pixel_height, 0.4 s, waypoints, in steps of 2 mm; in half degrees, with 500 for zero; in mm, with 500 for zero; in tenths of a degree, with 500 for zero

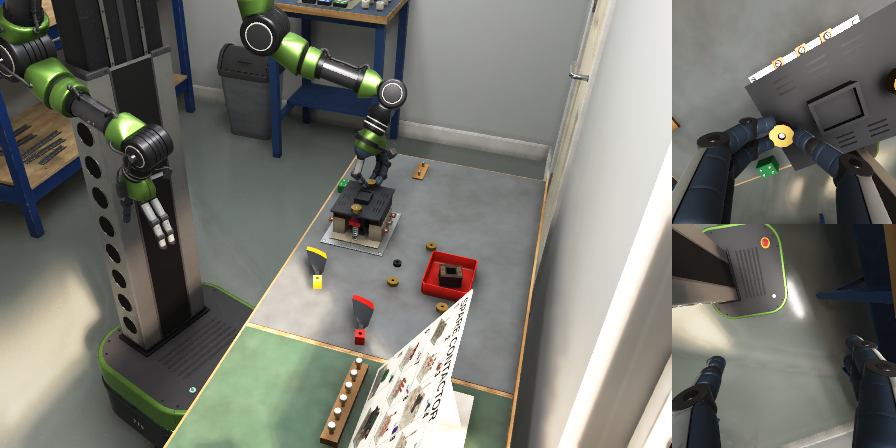R -408 844 1146, 3 100 -4, 77 -4 -64, 126, tips 0 -75 146, 12 74 147, -12 74 147. L 107 872 1406, 5 100 3, -78 6 -62, 16, tips 0 17 144, 12 -17 146, -12 -16 146. Base. Camera 1732, 1 58 81, 100 -2 0

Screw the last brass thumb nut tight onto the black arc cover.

R145227444i500500500m500500500 L369180430501629502485t500486494i500512496m500511496 B500500500
